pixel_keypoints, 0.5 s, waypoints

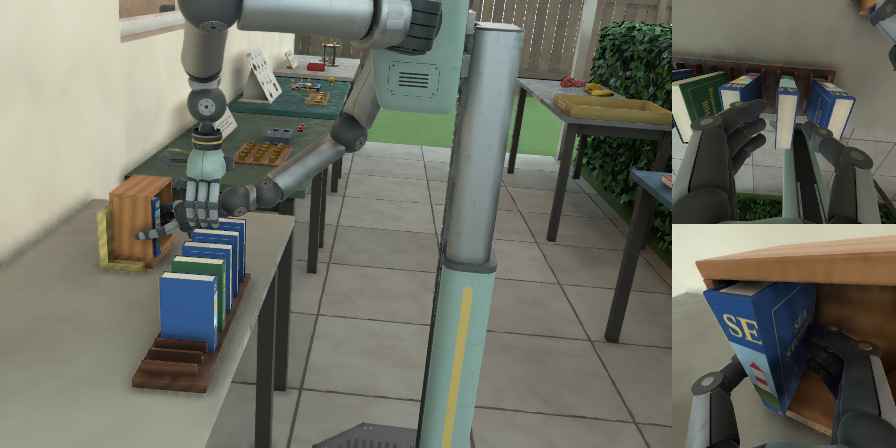R -461 13 1579, -93 29 -24, -34 -34 88, 51, tips 0 -35 145, 23 34 147, 0 33 147, -23 33 147. L -267 -17 1386, -6 94 34, 5 -34 94, 42, tips 0 31 145, 23 -29 146, 0 -29 146, -23 -29 146. Base. Camera 682, 6 -94 -35

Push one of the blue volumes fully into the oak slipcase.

R353485499305513503302501494t500511498i500493499m500493499r500494499 L371403500375480498369494502t500499499i500501500m500500500r500500500 B500500500
